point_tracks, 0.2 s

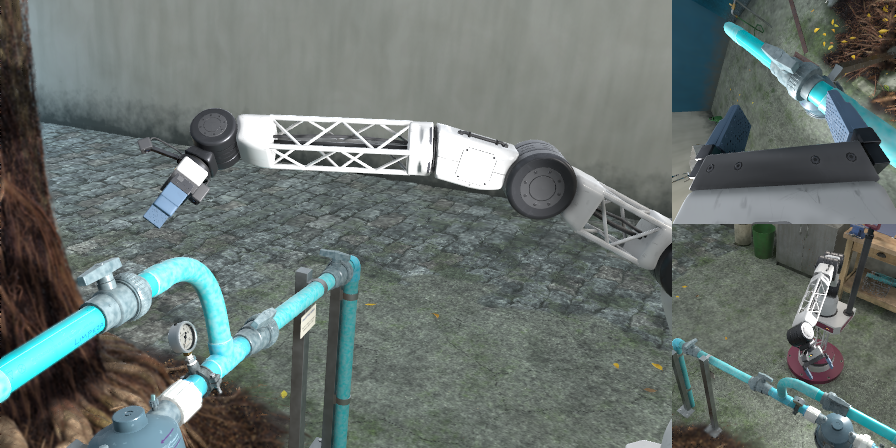R -327 -22 1347, -50 77 -41, -41 21 89, 94. Camera 1742, 6 -94 -34
0: (196.0, 163.7, 1.396)
1: (165.0, 204.0, 1.296)
2: (153.2, 217.6, 1.397)

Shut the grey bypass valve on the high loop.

0: (174.8, 168.6, 1.380)
1: (149.6, 213.1, 1.282)
2: (130.0, 222.4, 1.376)
